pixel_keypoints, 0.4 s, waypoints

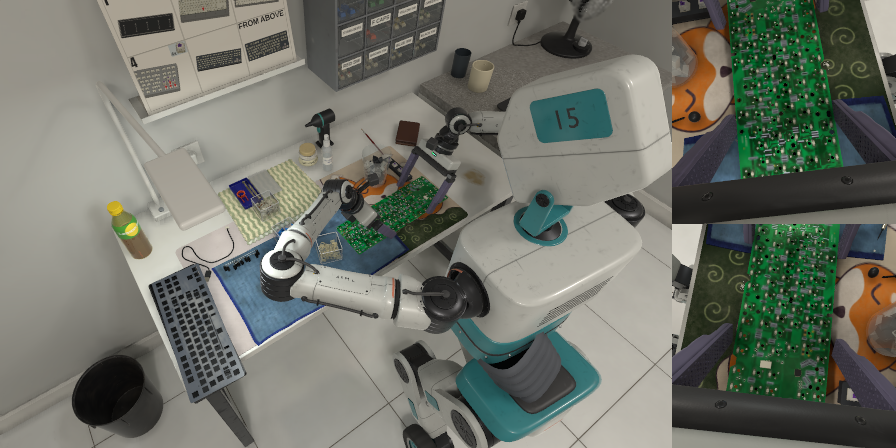R 245 -87 1327, -35 76 55, -57 -64 52, 125. L 125 -11 1289, 47 27 84, 57 64 -52, 119. Base. Camera 1021, -1 -62 -78

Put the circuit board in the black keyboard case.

R598404498597475496564431500 L524475500554513503528474497 B500500500
